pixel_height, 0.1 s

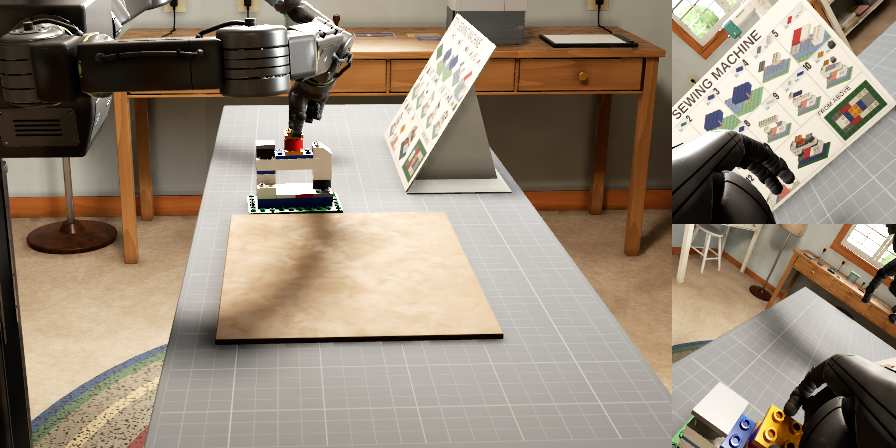R -72 438 1746, -19 98 0, -12 -2 99, 16, tips 14 19 91, 14 58 92, 5 37 53, -8 36 47, -18 35 43. L -33 363 2010, 0 100 0, -100 0 -6, 44, tips 13 -11 104, 20 -67 105, 5 -67 105, -9 -34 55, -18 -32 50. Base. Camera 565, 0 32 95, 100 0 0

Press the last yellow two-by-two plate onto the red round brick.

R292136123500500500485t500511496i502487495m500500501r500499500l501500500 L317062202500500500501t500500500i500500500m500500500r500500500l500500499 B500500500
